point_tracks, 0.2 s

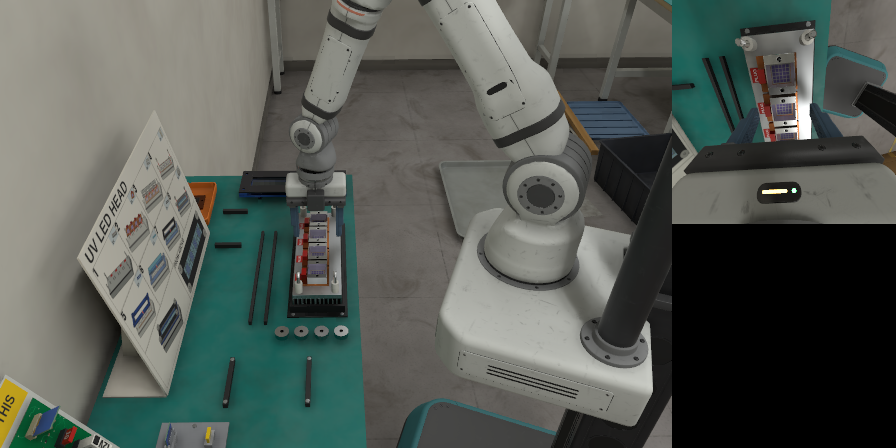R -36 10 1169, 1 79 61, 100 -1 0, 73. Base. Camera 1600, -1 -79 -61
0: (314.8, 177.6, 1.096)
1: (293.4, 228.5, 1.169)
2: (340.0, 228.0, 1.169)
base: (0.000, 0.000, 0.000)

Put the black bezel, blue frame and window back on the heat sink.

0: (314.9, 169.7, 1.084)
1: (285.9, 221.6, 1.158)
2: (347.7, 221.0, 1.158)
